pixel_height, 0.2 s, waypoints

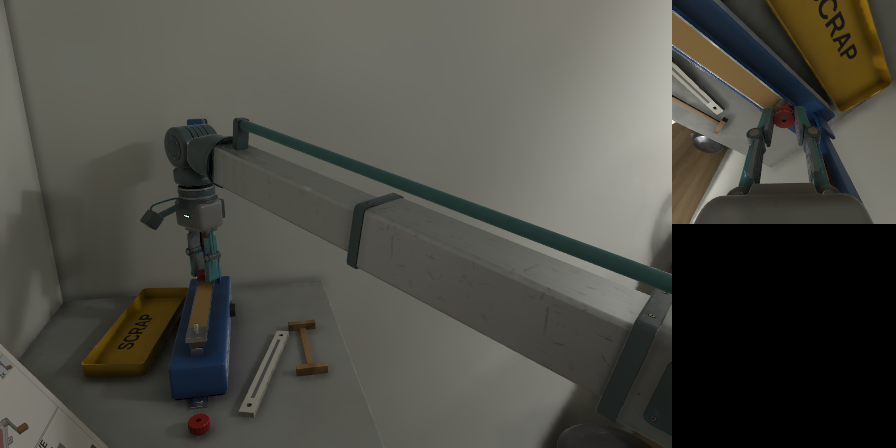R -244 347 819, 0 100 1, -81 0 58, 27. Base. Camera 458, 0 30 95, 100 1 0

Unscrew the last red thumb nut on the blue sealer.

R204269111500527500515 B500500500
